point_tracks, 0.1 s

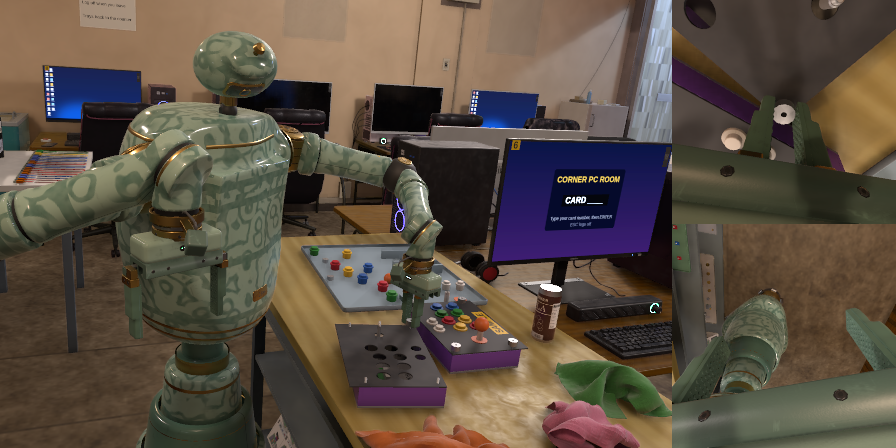R -216 126 795, -6 96 28, -73 15 -67, 110. L 170 217 1317, -8 96 27, -62 -26 74, 19. Base. Camera 1463, 7 -96 -27
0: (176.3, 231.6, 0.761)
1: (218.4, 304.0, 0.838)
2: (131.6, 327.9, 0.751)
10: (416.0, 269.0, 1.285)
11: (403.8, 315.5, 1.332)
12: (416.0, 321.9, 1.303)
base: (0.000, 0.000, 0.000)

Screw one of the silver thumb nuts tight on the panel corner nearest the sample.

0: (176.3, 231.5, 0.762)
1: (218.4, 303.7, 0.838)
2: (131.6, 327.7, 0.752)
10: (415.7, 270.0, 1.285)
11: (406.7, 318.0, 1.325)
12: (413.0, 321.3, 1.310)
